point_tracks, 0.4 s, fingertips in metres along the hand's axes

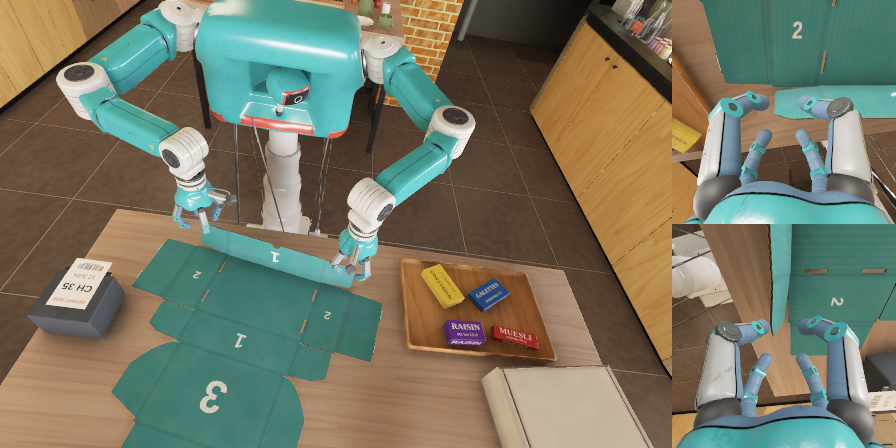R -325 -8 867, -13 64 75, -86 31 -41, 46, tips 0 -29 123, 29 0 123, 0 30 123, -30 0 123. L 35 96 834, -15 65 75, -86 29 -42, 46, tips 0 30 123, 30 0 123, 0 -30 123, -30 0 123. Base. Camera 1636, 13 -65 -75
0: (191.6, 183.3, 0.776)
1: (213.9, 215.4, 0.880)
2: (186.1, 223.7, 0.853)
3 thumb: (0.000, -0.029, 0.123)
4 index: (0.029, 0.000, 0.123)
5 middle: (0.000, 0.030, 0.123)
6 ring: (-0.030, 0.000, 0.123)
10: (360.4, 231.8, 0.744)
11: (338.0, 269.3, 0.820)
12: (361.8, 259.5, 0.848)
13 thumb: (0.000, 0.030, 0.123)
14 index: (0.030, 0.000, 0.123)
15 middle: (0.000, -0.030, 0.123)
16 ring: (-0.030, 0.000, 0.123)
base: (0.000, 0.000, 0.000)

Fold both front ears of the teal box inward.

0: (194.6, 186.7, 0.787)
1: (215.9, 218.3, 0.890)
2: (188.5, 225.9, 0.864)
3 thumb: (0.000, -0.030, 0.123)
4 index: (0.030, 0.000, 0.123)
5 middle: (0.000, 0.029, 0.123)
10: (359.1, 233.2, 0.755)
11: (337.7, 270.5, 0.831)
12: (360.8, 260.2, 0.859)
14 index: (0.029, 0.000, 0.123)
15 middle: (0.000, -0.029, 0.123)
